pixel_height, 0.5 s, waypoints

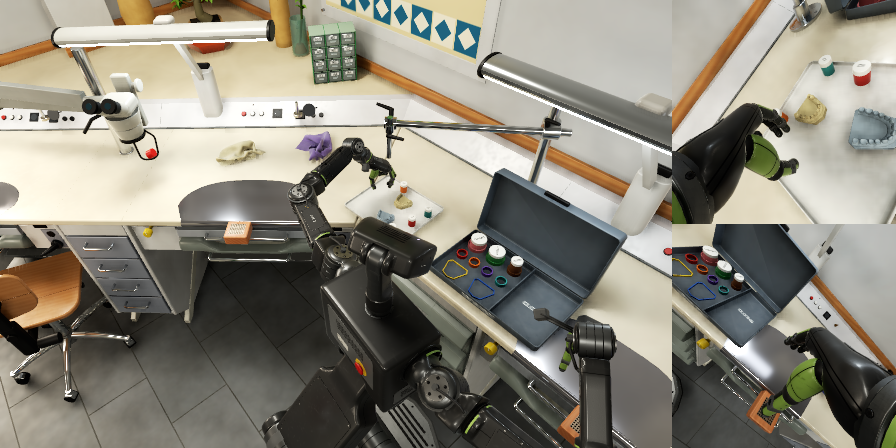R 494 988 528, 0 100 0, 63 0 78, 96, tips 15 -12 123, 21 106 124, 4 106 125, -13 107 122, -28 104 102. L 108 1164 1344, 0 100 -1, -98 0 -22, 44, tips 15 -17 125, 24 -77 126, 6 -77 125, -10 -40 66, -22 -39 59. Base. Camera 1235, -4 71 70, 100 6 0

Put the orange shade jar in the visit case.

R572347246500500500500 L403178067500500500499t500499500m500499500r500500499l500500500 B500500500
